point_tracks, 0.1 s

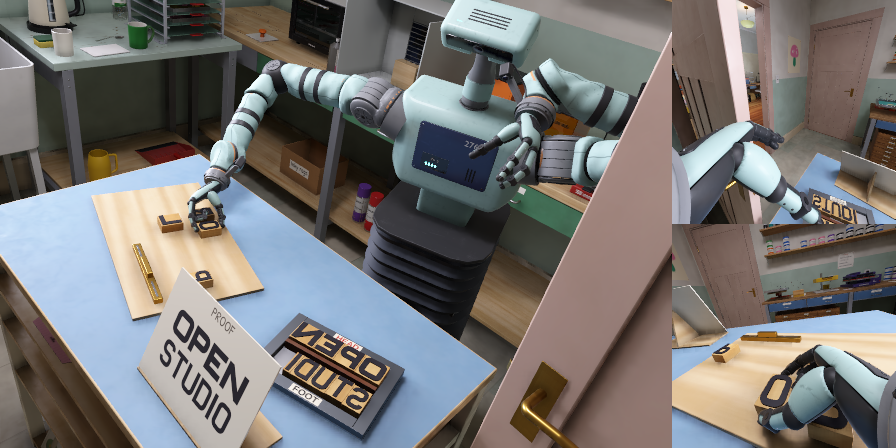R -300 4 1270, 30 93 -23, -86 16 -48, 32, tips 13 9 105, 13 70 106, 5 37 62. L 245 -93 865, -79 60 13, -23 -48 85, 81, tips 13 10 103, 18 -89 104, 3 -89 105. Base. Camera 771, 15 -82 -55
0: (195.6, 178.4, 1.298)
1: (218.4, 222.8, 1.283)
2: (197.0, 226.3, 1.258)
3: (0.013, 0.009, 0.105)
4: (0.013, 0.070, 0.106)
5: (0.005, 0.037, 0.062)
10: (550.0, 117.9, 0.849)
11: (473.3, 153.2, 0.907)
12: (502.7, 177.7, 0.822)
13: (0.013, 0.010, 0.103)
14: (0.018, -0.089, 0.104)
15: (0.003, -0.089, 0.105)
base: (0.000, 0.000, 0.000)

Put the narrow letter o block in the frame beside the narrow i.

0: (195.8, 178.1, 1.297)
1: (215.2, 223.1, 1.278)
2: (200.8, 225.4, 1.261)
3: (0.014, 0.023, 0.103)
4: (0.014, 0.056, 0.104)
5: (0.005, 0.037, 0.059)
10: (549.9, 118.0, 0.849)
11: (473.2, 153.1, 0.907)
12: (502.5, 177.7, 0.822)
